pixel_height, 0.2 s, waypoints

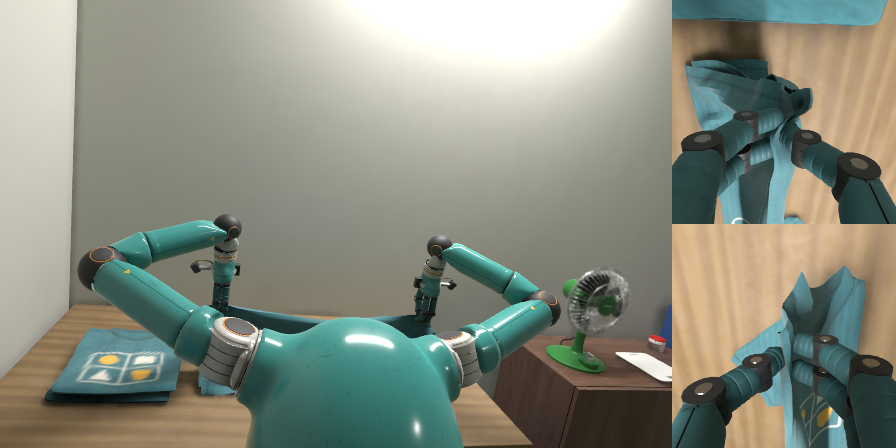R 324 474 1229, -3 98 19, 21 20 -96, 0, tips 0 -6 146, 12 11 147, -12 11 147. L -251 475 1108, -3 98 18, -19 -19 96, 0, tips 0 3 146, 12 -9 148, -12 -12 143. Base. Camera 669, 3 18 98, 99 -14 0

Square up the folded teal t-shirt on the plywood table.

R415318176495500499501t500524486i500481491m500481491 L219309175495500499500t500478487i500522490m500506497 B500500500
